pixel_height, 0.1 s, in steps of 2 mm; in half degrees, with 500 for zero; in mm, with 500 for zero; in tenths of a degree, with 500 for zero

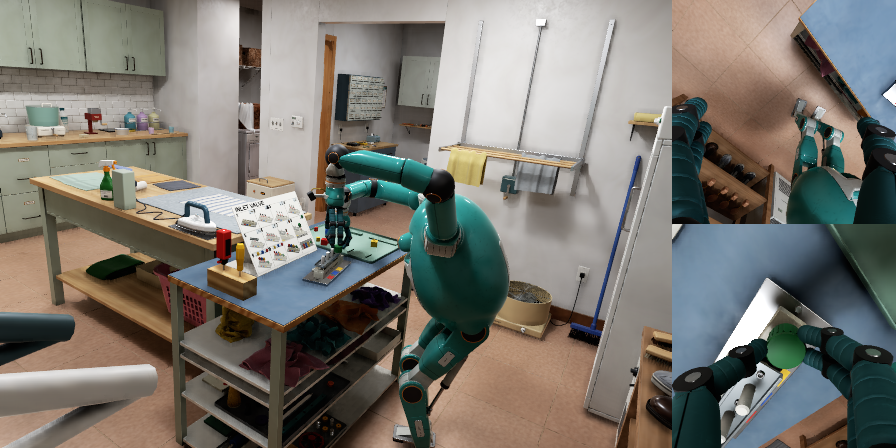R 57 684 1908, -2 100 7, 96 0 29, 26, tips 0 -22 145, 12 20 146, -12 23 146. L 19 441 1337, 0 100 0, -19 -1 98, 126, tips 0 75 145, 12 -74 147, -12 -74 147. Base. Camera 1597, 2 29 96, 100 -7 0

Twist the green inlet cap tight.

R337244457500558501485t500520492i500486495m500484495 L331232578
